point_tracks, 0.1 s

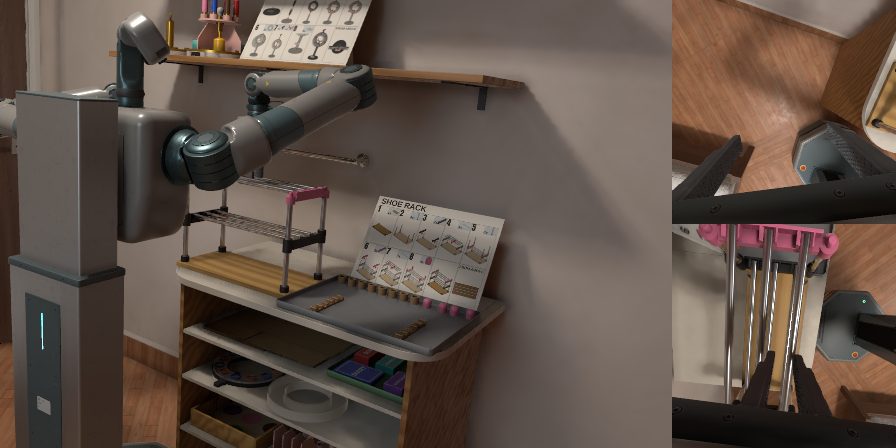R -240 -148 1801, -8 97 22, -58 13 -81, 28. L -731 -165 2013, -8 97 22, 99 11 -11, 128. Base. Camera 602, 8 -97 -22
0: (256.2, 132.2, 1.775)
1: (259.3, 172.4, 1.820)
2: (248.3, 173.5, 1.782)
10: (113.8, 136.5, 1.987)
11: (134.9, 175.2, 2.005)
12: (92.4, 170.7, 2.021)
base: (0.000, 0.000, 0.000)

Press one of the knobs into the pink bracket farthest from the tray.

0: (278.9, 133.5, 1.761)
1: (282.0, 174.2, 1.806)
2: (270.4, 175.0, 1.769)
10: (114.2, 136.4, 1.986)
11: (135.3, 175.1, 2.005)
12: (92.8, 170.6, 2.020)
